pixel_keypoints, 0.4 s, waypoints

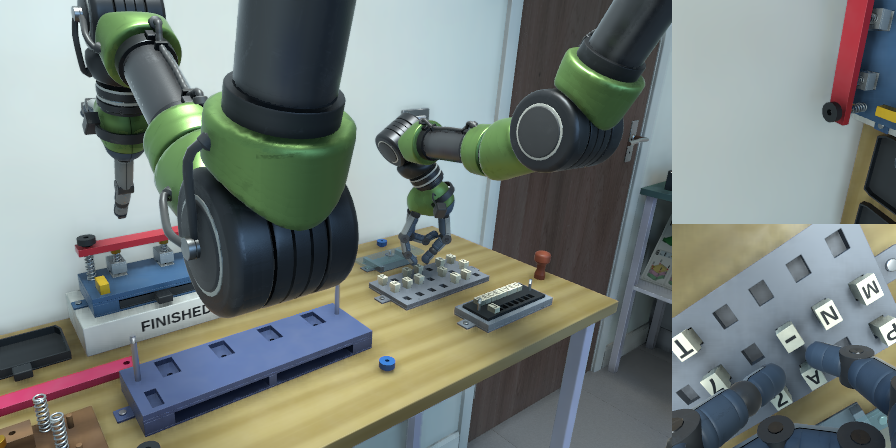R 170 62 1042, -9 95 29, -98 -4 -17, 0, tips 0 -8 145, 12 21 147, -12 -22 98. L -315 -91 736, -49 28 82, 30 94 -14, 126, tips 0 75 145, 12 -74 147, -12 -74 147. Base. Camera 471, 2 -94 -34

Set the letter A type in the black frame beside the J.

R581465526577551526568551526t500500500i500500500m500500500 L287344499 B500499500
